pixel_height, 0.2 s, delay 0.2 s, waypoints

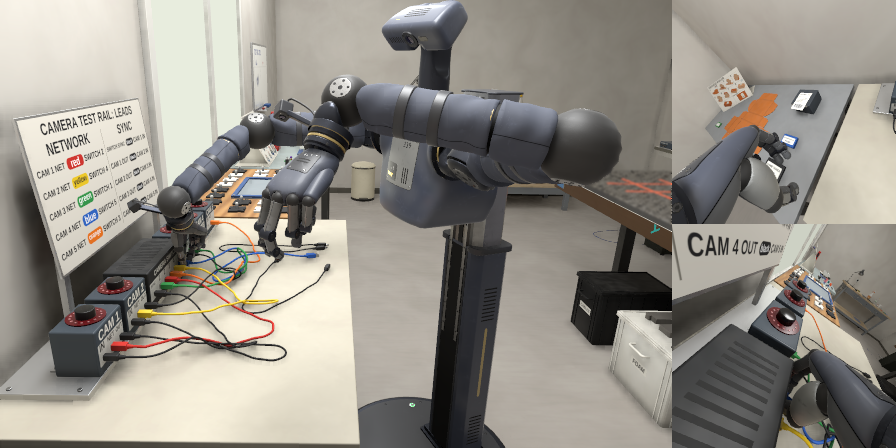R -390 493 1189, -9 100 4, 6 -3 100, 9, tips 12 37 123, 23 60 125, 5 61 125, -10 43 56, -22 42 51. L -68 243 652, -7 100 4, 56 1 83, 33, tips 15 -22 124, 23 -71 125, 6 -71 125, -10 -40 66, -22 -39 59. Base. Camera 544, 0 31 95, 100 -1 0

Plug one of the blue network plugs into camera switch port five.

R184253069500500500510t499492500i500507500m499507500r500500501l500500500 L283244300500498499499t500500501i500501500m500500500r500500500l500500499 B500500500
